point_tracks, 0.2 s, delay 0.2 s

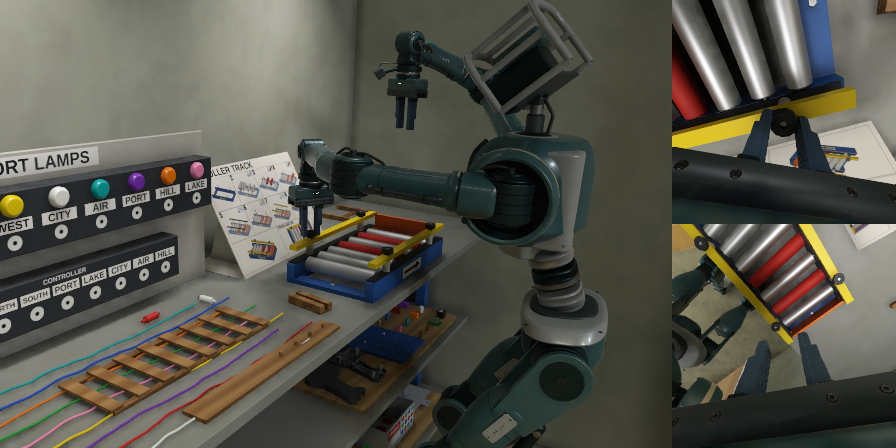R 185 -266 1579, -3 96 27, -56 -24 79, 32. L -67 19 1533, -4 96 27, -86 11 -50, 27. Base. Camera 1365, 4 -96 -27
0: (406.9, 77.6, 1.547)
1: (410.3, 124.7, 1.559)
2: (397.6, 122.6, 1.600)
10: (310.5, 184.9, 1.501)
11: (301.4, 231.2, 1.521)
12: (317.3, 229.1, 1.544)
base: (0.000, 0.000, 0.000)

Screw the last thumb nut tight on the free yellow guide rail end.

0: (406.8, 77.5, 1.547)
1: (410.3, 124.6, 1.559)
2: (397.6, 122.5, 1.600)
10: (310.5, 184.8, 1.500)
11: (298.9, 231.5, 1.516)
12: (319.6, 228.6, 1.549)
